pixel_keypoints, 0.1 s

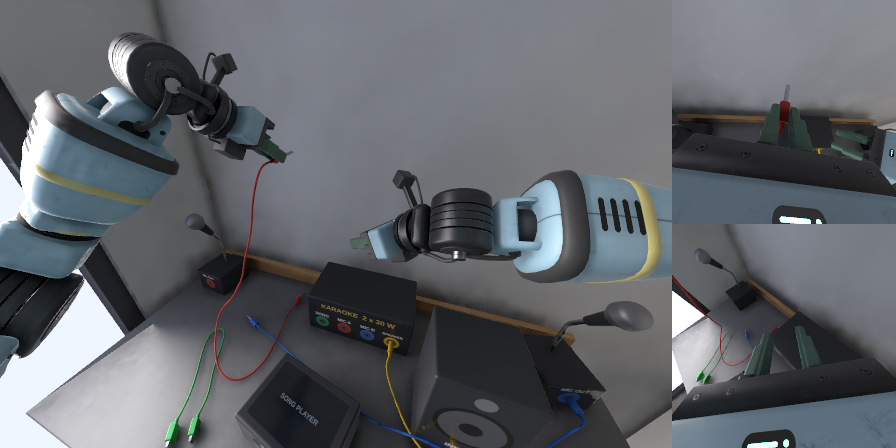R 57 33 462, -47 16 87, 81 -30 50, 32. L -120 -136 444, 41 17 89, 86 24 -44, 13. Base. Camera 1363, 0 -88 -48

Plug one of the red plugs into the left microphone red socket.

L387344500442396507435395493 B500500500
